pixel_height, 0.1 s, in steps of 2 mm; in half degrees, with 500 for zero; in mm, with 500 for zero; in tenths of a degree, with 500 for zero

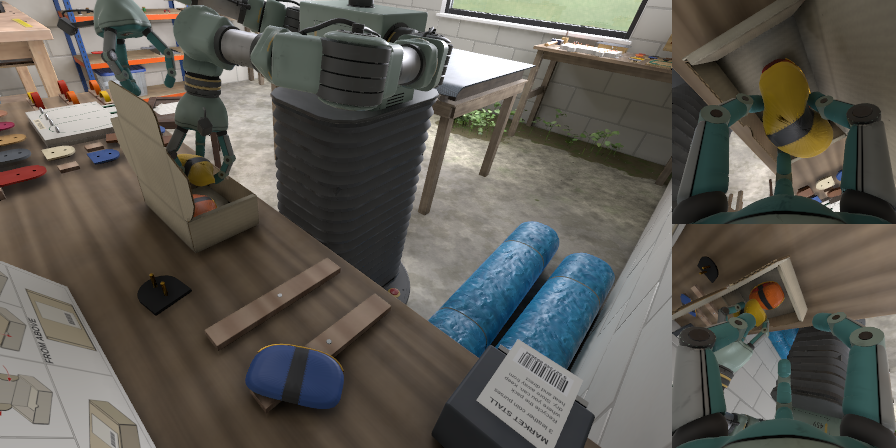R -368 211 724, 25 93 -28, 19 23 95, 73, tips 0 -44 147, 39 22 147, -39 23 147. L -244 342 615, -14 98 -15, -63 -20 -75, 50, tips 0 38 147, 26 -16 147, -26 -15 146. Base. Camera 1242, 4 59 81, 100 -6 0

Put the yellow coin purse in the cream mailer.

R143084515500500500501t500500499i500500500m500500501 L197185433499508499498t500500499i500501500m501500500 B500500500
